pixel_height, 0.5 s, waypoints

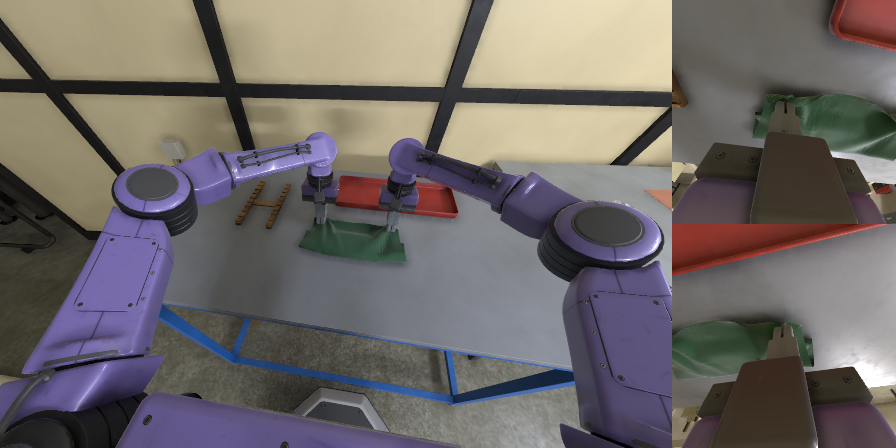R 162 492 436, -2 99 -14, 99 0 -16, 2. L -44 493 468, -2 99 -14, 99 0 -16, 2. Base. Head 8 48. Camera 528, 0 74 67, 100 0 0

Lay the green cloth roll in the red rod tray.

R396222053502487502527 L316213052501513499527 B500500500 E500500
